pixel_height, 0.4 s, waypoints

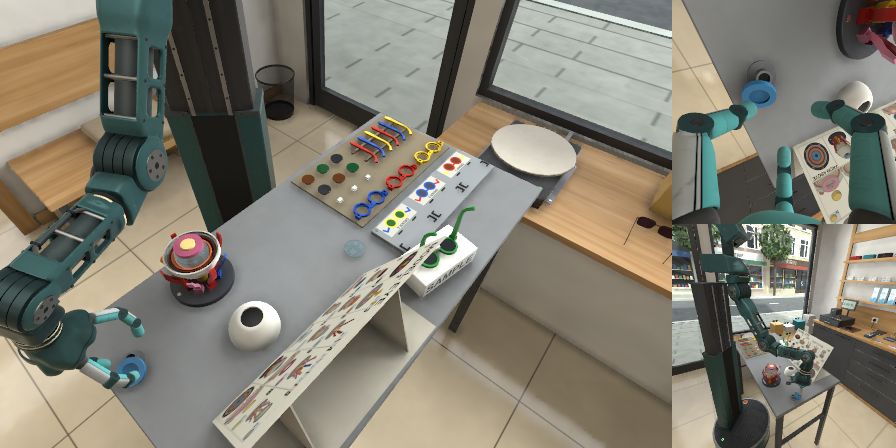R -363 672 278, 38 91 16, 90 -41 13, 71, tips 0 -44 152, 38 22 152, -38 22 152. Base. Camera 759, 1 75 66, 100 -1 0

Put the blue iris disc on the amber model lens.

R123352089497566472501t500500500i500500500m500500500 B500500500
